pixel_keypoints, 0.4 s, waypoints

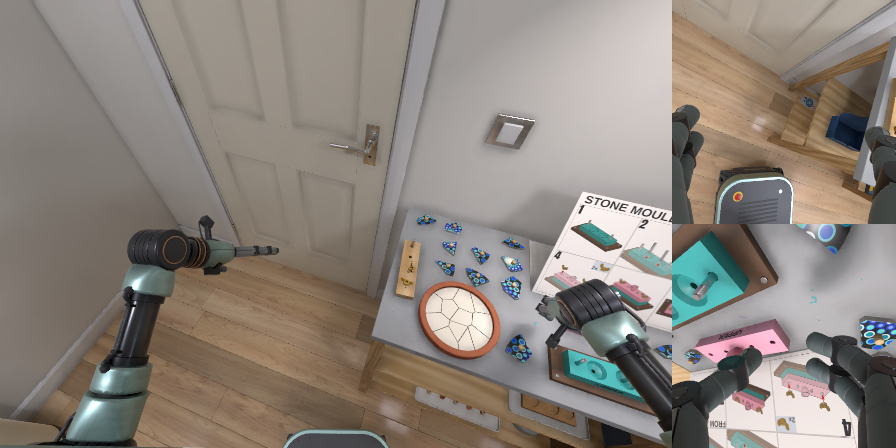R 532 224 705, 45 37 81, -67 -47 58, 35, tips 0 -26 146, 12 26 147, -12 25 147. L -216 82 728, 35 17 92, 92 -25 -30, 126, tips 0 75 145, 12 -74 147, -12 -74 147. Base. Camera 802, 0 -62 -78

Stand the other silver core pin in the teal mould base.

R674570584674593593653572579t500500499i500500500m500500500 L373544501436539501386559501 B500500500
